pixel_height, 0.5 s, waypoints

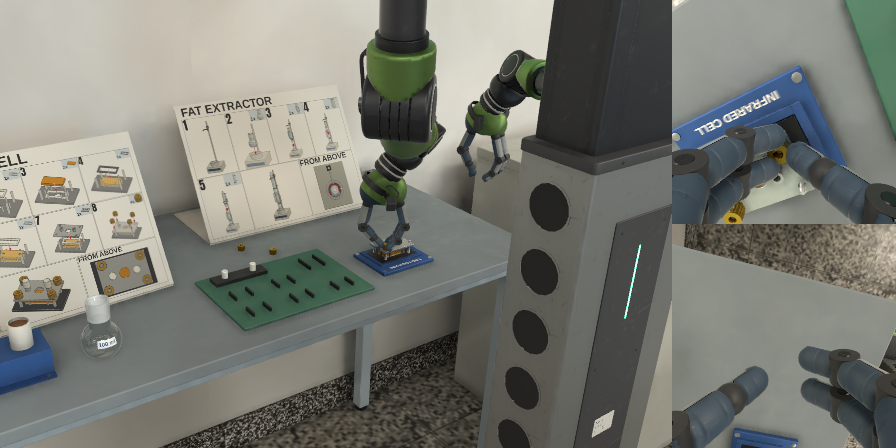R 328 539 1529, 0 100 0, 80 0 -59, 20, tips 0 -19 146, 12 18 146, -12 18 146. L 113 628 1349, 7 100 3, -100 8 -4, 2, tips 0 10 144, 12 -8 146, -12 -10 146. Base. Camera 681, 1 40 92, 100 -2 0

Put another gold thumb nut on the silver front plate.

R480170142500500500501t500500500i500501500m500500500 L384240053500638500498t500494498i500503498m500507497 B500500500
